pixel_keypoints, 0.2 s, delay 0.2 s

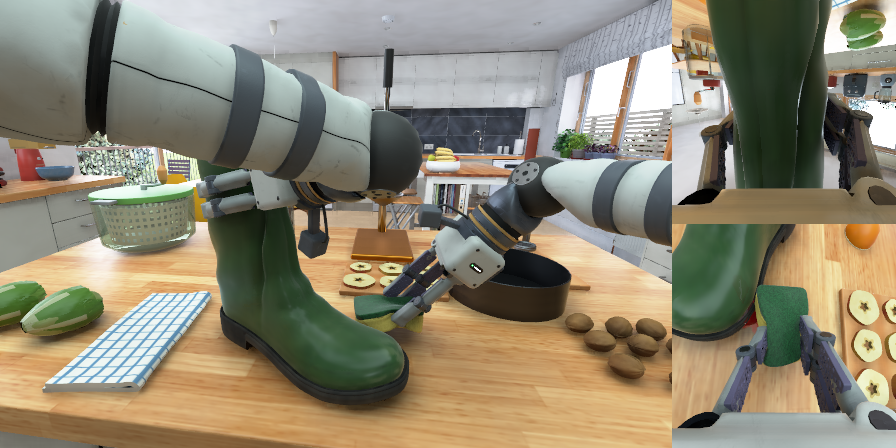R 98 115 462, -60 68 42, 10 -45 89, 35. L -125 -40 424, -70 7 72, -69 21 -69, 83. Camera 1187, 0 -96 -26

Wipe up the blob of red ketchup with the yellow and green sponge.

R620544496566650505564614497 L460436501373466508435452493
